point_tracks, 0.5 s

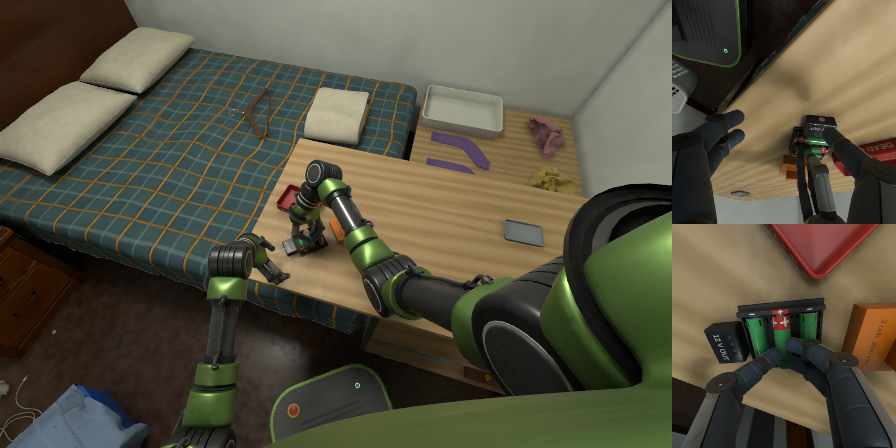R -83 40 947, 6 63 77, 90 -36 23, 4, tips 0 -11 145, 12 10 147, -12 10 147. L -170 109 862, 36 37 86, -43 -75 50, 86, tips 0 52 145, 12 -51 147, -12 -51 146. Base. Camera 1646, 0 -53 -85
0: (303.5, 210.4, 0.854)
1: (305.2, 237.1, 0.944)
2: (312.1, 234.3, 0.950)
3: (0.000, -0.011, 0.145)
4: (0.012, 0.010, 0.147)
5: (-0.012, 0.010, 0.147)
10: (250.4, 248.9, 0.760)
11: (269.8, 246.6, 0.889)
12: (281.9, 276.8, 0.836)
13: (0.000, 0.052, 0.145)
14: (0.012, -0.051, 0.147)
15: (-0.012, -0.051, 0.146)
base: (0.000, 0.000, 0.000)

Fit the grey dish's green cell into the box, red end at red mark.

0: (305.6, 216.6, 0.861)
1: (305.8, 239.7, 0.958)
2: (312.5, 236.9, 0.963)
3: (0.000, -0.011, 0.146)
4: (0.012, 0.009, 0.147)
5: (-0.012, 0.009, 0.147)
10: (250.5, 248.9, 0.760)
11: (269.9, 246.6, 0.889)
12: (282.0, 276.8, 0.836)
14: (0.012, -0.052, 0.146)
